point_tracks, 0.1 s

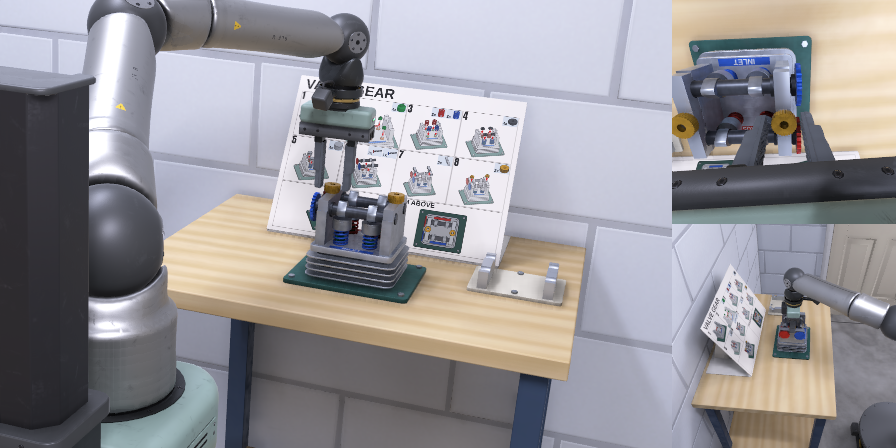R -5 -68 1551, -8 95 30, -97 -14 20, 33. Camera 545, 8 -95 -29
0: (338.0, 105.2, 1.516)
1: (348.4, 182.4, 1.546)
2: (315.6, 177.9, 1.556)

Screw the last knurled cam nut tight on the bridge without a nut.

0: (338.0, 105.1, 1.516)
1: (348.4, 180.4, 1.557)
2: (315.5, 179.7, 1.545)
